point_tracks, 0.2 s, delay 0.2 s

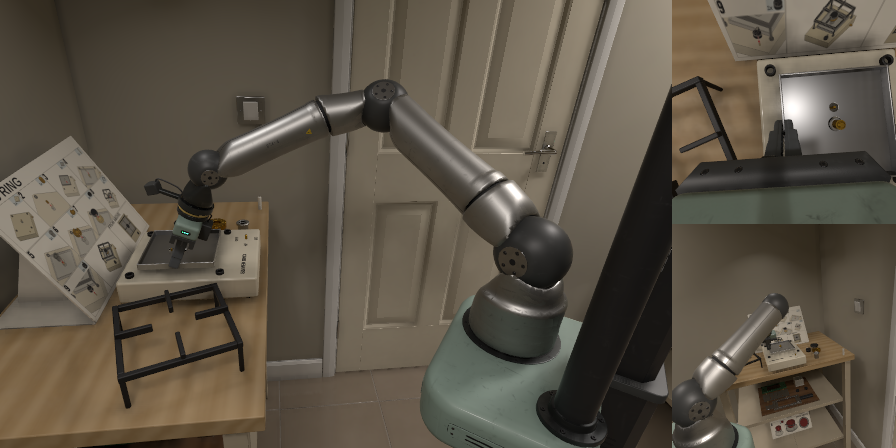R -342 78 921, -43 82 38, -13 -47 87, 2. Base. Camera 582, 4 -89 -45
0: (191.5, 213.0, 0.875)
1: (173.5, 262.6, 0.911)
2: (175.5, 256.9, 0.930)
base: (0.000, 0.000, 0.000)

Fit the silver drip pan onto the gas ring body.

0: (191.9, 216.9, 0.878)
1: (174.0, 265.9, 0.915)
2: (175.9, 260.5, 0.933)
